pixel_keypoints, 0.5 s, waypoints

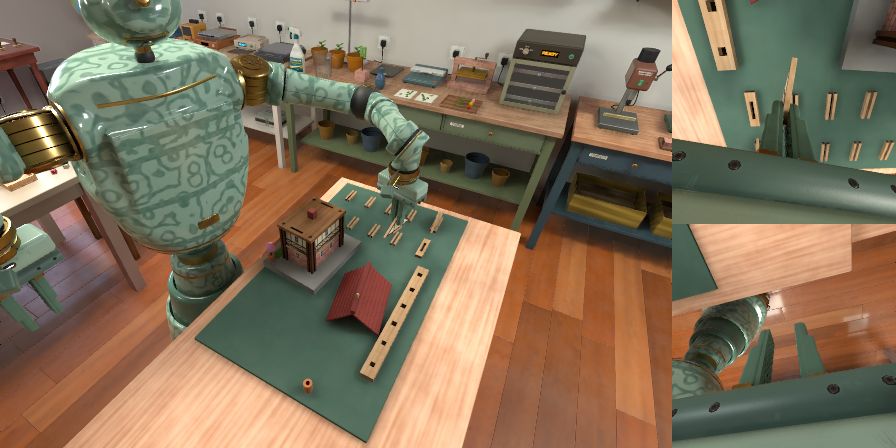R -419 127 521, -1 76 65, -50 55 -66, 24. L 155 -14 917, 1 76 65, -70 -45 55, 5. Base. Camera 710, 1 -77 -64

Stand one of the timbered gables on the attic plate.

R157542500 L520401422520465429521472429 B500500500
